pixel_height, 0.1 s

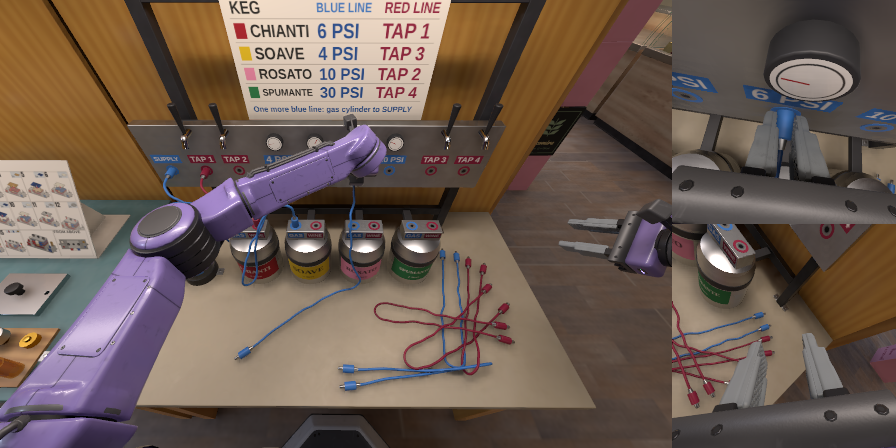R 477 398 327, -31 64 70, 46 -54 71, 38. L 47 418 561, 1 73 68, 100 0 -1, 17. Base. Head 1 48. Camera 738, 0 74 67, 100 0 0

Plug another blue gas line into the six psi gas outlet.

R573235340 L353172321500500500521 B500500500
